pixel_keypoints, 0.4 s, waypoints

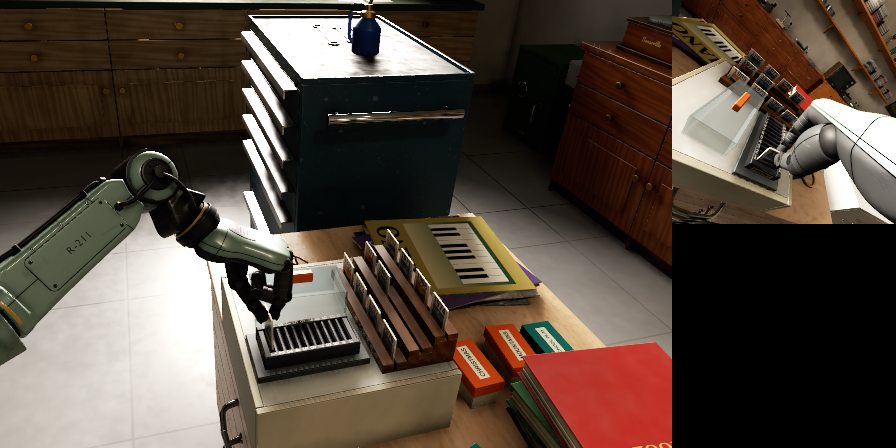R -101 128 877, 10 90 41, 98 -15 11, 0, tips 19 49 148, 22 66 150, 8 54 76, -13 52 67. Base. Camera 771, 7 -86 -51

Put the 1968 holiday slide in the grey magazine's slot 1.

R420535487424638501438635501t501509497i501491497m500499500r500500500 B500500500
